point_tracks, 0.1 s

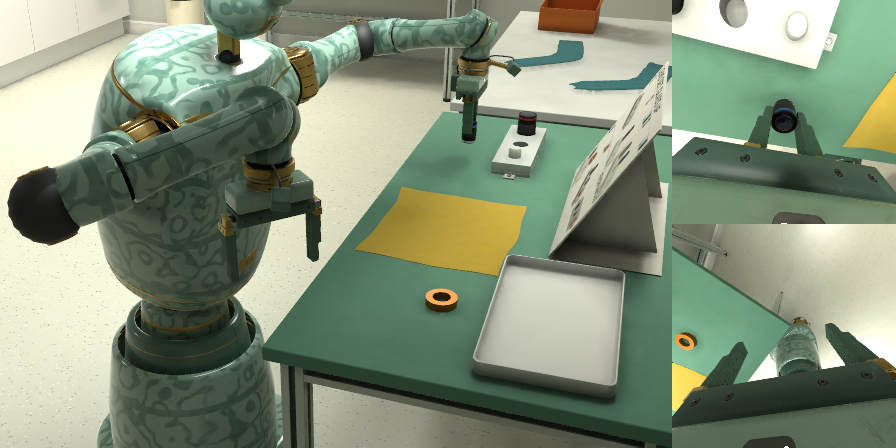R -87 52 1215, 2 90 44, -89 22 -41, 110. L 294 -217 1931, -1 90 43, -34 40 -85, 30. Base. Camera 756, 0 -90 -44
0: (268.2, 181.1, 1.162)
1: (314.5, 249.6, 1.241)
2: (228.7, 271.6, 1.188)
10: (472.4, 71.5, 1.879)
11: (465.7, 128.1, 1.910)
12: (470.6, 121.1, 1.953)
base: (0.000, 0.000, 0.000)

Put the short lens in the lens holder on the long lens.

0: (268.3, 181.1, 1.161)
1: (314.6, 249.6, 1.241)
2: (228.8, 271.6, 1.188)
10: (492.6, 67.4, 1.893)
11: (487.7, 121.6, 1.937)
12: (489.5, 118.8, 1.954)
